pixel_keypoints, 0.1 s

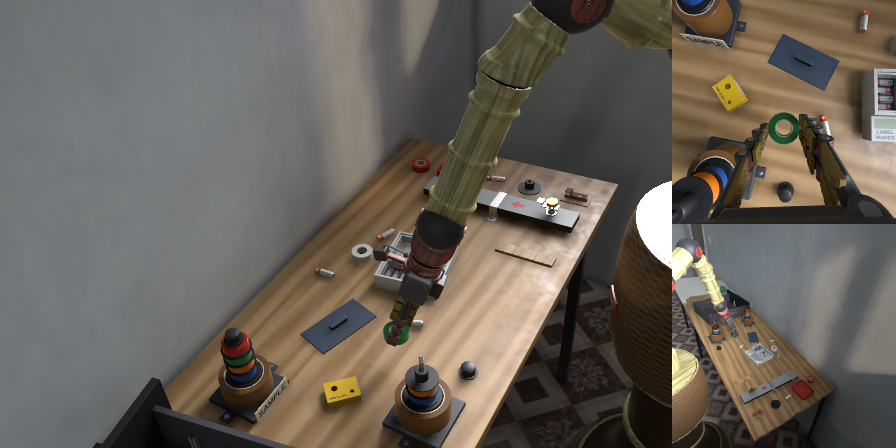R 122 199 1342, -19 70 68, 34 -60 72, 49. Base. Camera 1082, -11 -78 -61

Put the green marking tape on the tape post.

R579566466557645470566613466 B500500500
